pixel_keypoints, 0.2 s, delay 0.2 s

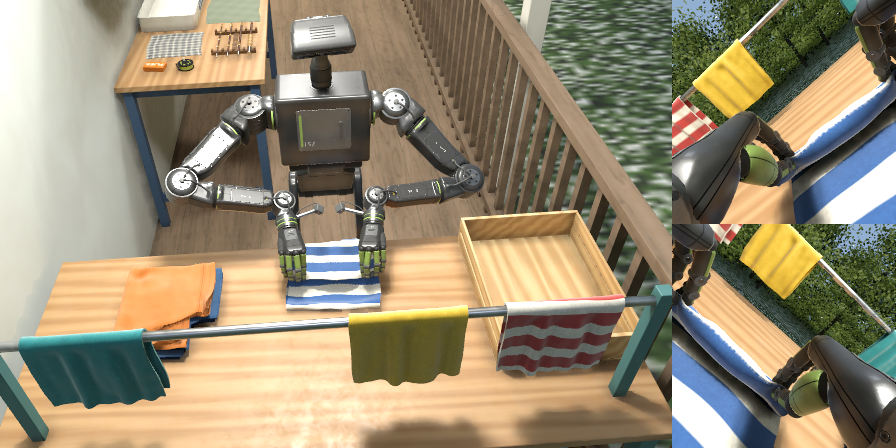R -100 148 1728, 10 97 21, 20 18 -96, 0, tips 16 33 124, 22 48 125, 5 49 127, -13 47 122, -28 49 110. L 86 138 1732, 0 98 21, 13 -21 97, 0, tips 16 -39 124, 21 -53 126, 8 -52 126, -13 -47 122, -28 -49 109. Base. Camera 2119, -3 -75 -66

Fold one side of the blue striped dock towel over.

R460513525465573519466574524t504538481i496478488m499487493r500500500l500500500 L528508525528567522527569522t505461478i498523489m497513492r500500500l500500500 B500500500
